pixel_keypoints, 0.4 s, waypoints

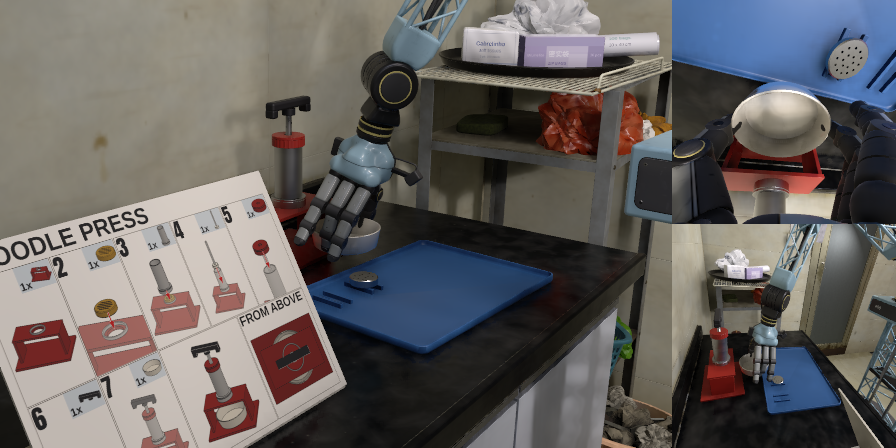R 18 10 1523, -25 89 39, -47 24 -85, 110, tips 0 -71 176, 30 94 176, 0 62 178, -30 108 171. Camera 537, 1 -95 -30

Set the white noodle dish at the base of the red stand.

R523414501519495497489519505t500516501i500500500m500475499r500501499
